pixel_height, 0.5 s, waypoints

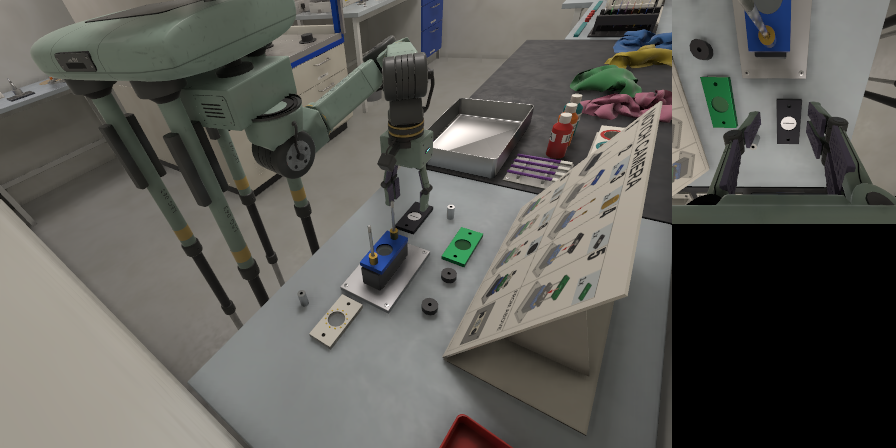R 83 436 575, 0 100 -1, -80 0 60, 60. Base. Camera 532, -10 64 76, 99 16 0

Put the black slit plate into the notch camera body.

R413197061501501500500 B500500500
